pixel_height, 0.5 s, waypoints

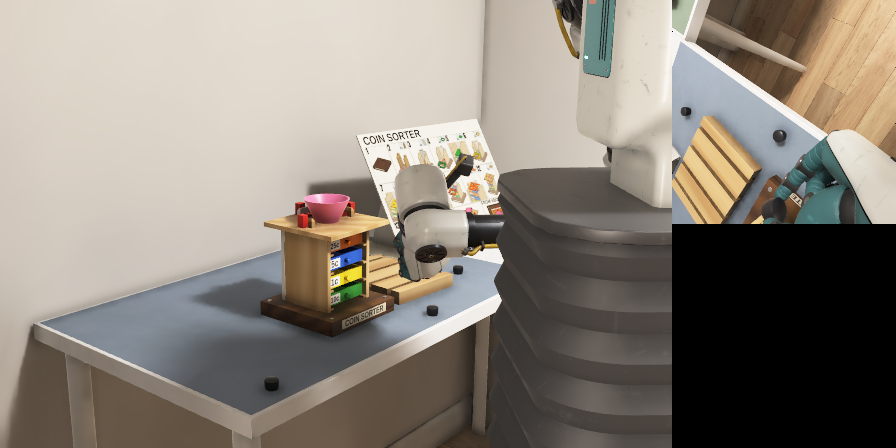R 114 375 1316, -40 28 87, 59 80 1, 7, tips 15 31 125, 15 62 126, 6 44 67, -10 41 60, -21 40 54. Base. Camera 516, 0 24 97, 100 1 0

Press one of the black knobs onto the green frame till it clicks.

R409249138524477469493t501508498i501492498m500500501r500500500l500499501 B500500500
